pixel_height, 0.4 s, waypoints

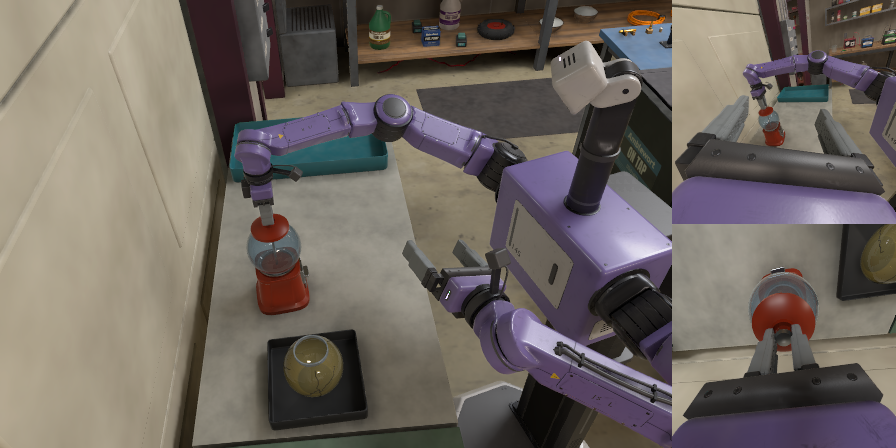R -229 919 1013, 0 100 0, 15 0 -99, 23. L 126 664 628, -39 7 92, 86 38 34, 94. Base. Camera 1222, -4 69 73, 100 6 0

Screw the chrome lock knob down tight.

R266215303500512500477 L436249559 B500500500
